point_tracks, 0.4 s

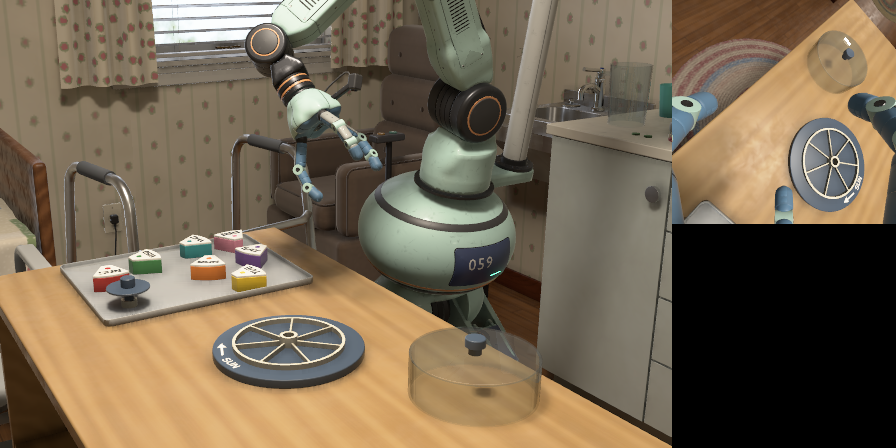R 20 -87 1381, 52 82 -24, -66 21 -73, 116, tips 0 -67 147, 57 33 147, -57 33 147. Base. Camera 556, 0 -96 -30
0: (309.2, 110.9, 1.410)
1: (373.9, 162.7, 1.430)
2: (319.5, 176.4, 1.332)
3: (0.000, -0.067, 0.147)
4: (0.057, 0.033, 0.147)
5: (-0.057, 0.033, 0.147)
base: (0.000, 0.000, 0.000)

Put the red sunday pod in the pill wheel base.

0: (271.9, 93.9, 1.406)
1: (311.4, 164.6, 1.424)
2: (250.9, 165.2, 1.358)
3: (0.000, -0.056, 0.147)
4: (0.046, 0.027, 0.147)
5: (-0.046, 0.027, 0.147)
